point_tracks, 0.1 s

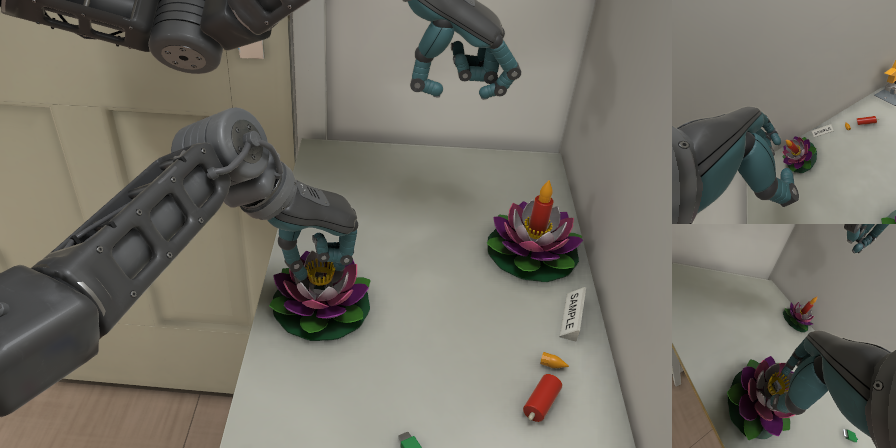R -19 50 840, 1 79 62, 94 -21 26, 20, tips 15 22 124, 15 70 126, 6 44 69, -10 41 61. L 143 -144 800, -1 80 60, -99 -7 8, 25, tips 16 -19 107, 16 -75 107, 6 -43 74, -10 -40 66. Base. Camera 647, 0 -77 -64
0: (317.3, 183.4, 0.766)
1: (304.1, 268.2, 0.835)
2: (335.1, 260.8, 0.845)
3: (0.015, 0.022, 0.124)
4: (0.015, 0.070, 0.126)
5: (0.006, 0.044, 0.069)
6: (-0.010, 0.041, 0.061)
10: (471.4, -5.0, 0.729)
11: (439.1, 97.6, 0.802)
12: (478.2, 99.6, 0.799)
13: (0.016, -0.019, 0.107)
14: (0.016, -0.075, 0.107)
15: (0.006, -0.043, 0.074)
16: (-0.010, -0.040, 0.066)
base: (0.000, 0.000, 0.000)

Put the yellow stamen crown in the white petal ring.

0: (317.5, 190.6, 0.772)
1: (310.1, 272.8, 0.843)
2: (329.5, 268.1, 0.850)
3: (0.015, 0.028, 0.124)
4: (0.015, 0.065, 0.125)
6: (-0.010, 0.041, 0.062)
10: (471.5, -5.2, 0.729)
11: (439.2, 97.4, 0.802)
12: (478.4, 99.4, 0.799)
13: (0.016, -0.020, 0.107)
15: (0.006, -0.044, 0.074)
16: (-0.010, -0.040, 0.065)
